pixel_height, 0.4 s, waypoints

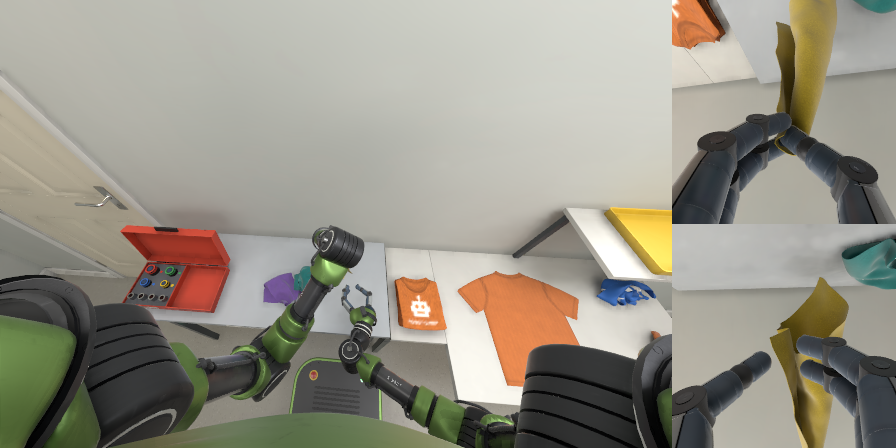R 65 832 303, -23 27 94, -97 0 -24, 21, tips 0 -19 144, 12 19 145, -12 20 146. L 17 619 376, 30 84 45, -90 11 41, 0, tips 0 5 145, 12 -3 147, -12 -2 147. Base. Camera 951, 0 81 59, 100 0 0

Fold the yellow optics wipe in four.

R354281123500482500508t500496502i500504501m500503501 L340242332t500478487i500516492m500519490 B500500500
